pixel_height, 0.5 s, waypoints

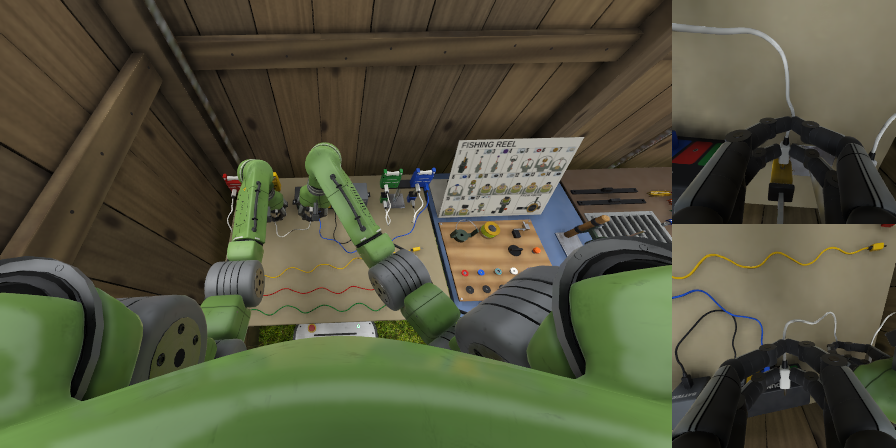R -81 656 364, -21 98 0, -98 -21 -4, 0, tips 19 -2 145, 18 6 147, -18 11 146, -18 -10 146. L -223 755 415, 0 100 4, -99 1 -11, 0, tips 18 12 144, 18 3 143, -18 -9 145, -18 13 145. Base. Camera 812, 0 90 45, 100 0 0

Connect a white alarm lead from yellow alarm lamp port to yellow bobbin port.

R310213156t500537470i500448447m500450454r500551454 L276211061500500500500t500466475i500543455m500549455r500449456 B500500500
